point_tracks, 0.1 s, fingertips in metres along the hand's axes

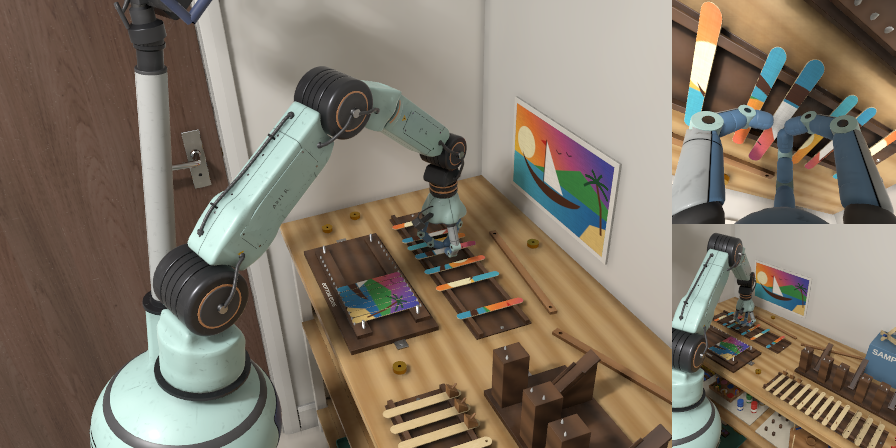R 245 56 1499, 10 84 54, -28 -50 82, 10, tips 0 -21 133, 7 6 133, -7 6 133. Base. Camera 1691, -10 -84 -54
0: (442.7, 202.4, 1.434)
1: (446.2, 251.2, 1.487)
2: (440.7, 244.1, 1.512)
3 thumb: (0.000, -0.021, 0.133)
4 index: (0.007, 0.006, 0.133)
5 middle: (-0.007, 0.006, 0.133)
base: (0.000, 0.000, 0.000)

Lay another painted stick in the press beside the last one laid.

0: (427.2, 199.8, 1.417)
1: (430.3, 248.0, 1.474)
2: (426.8, 243.3, 1.490)
3 thumb: (0.000, -0.016, 0.130)
4 index: (0.003, 0.002, 0.129)
5 middle: (-0.003, 0.002, 0.129)
